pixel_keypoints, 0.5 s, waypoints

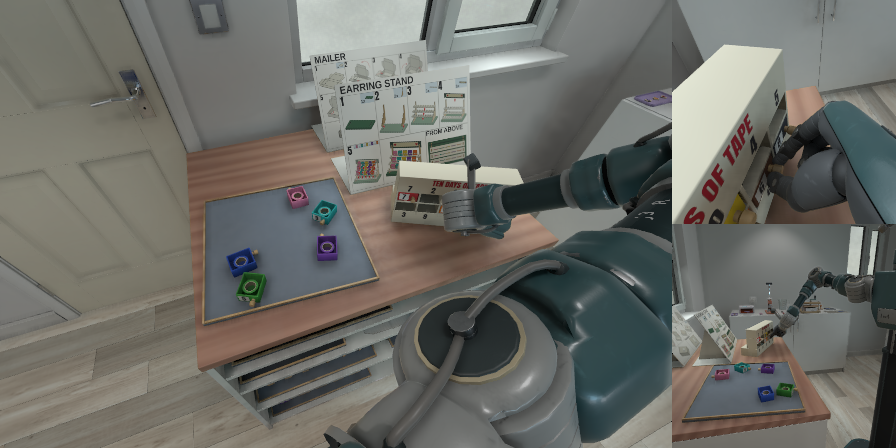R 355 -21 737, 8 4 100, 99 9 -8, 0, tips 16 37 124, 18 57 125, 6 44 71, -10 40 63, -21 39 57. Base. Head -50 48. Camera 1421, 0 -67 -74

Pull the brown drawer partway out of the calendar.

R664482496t503527487i504475488m500500495r500500495l500501496 B500500500
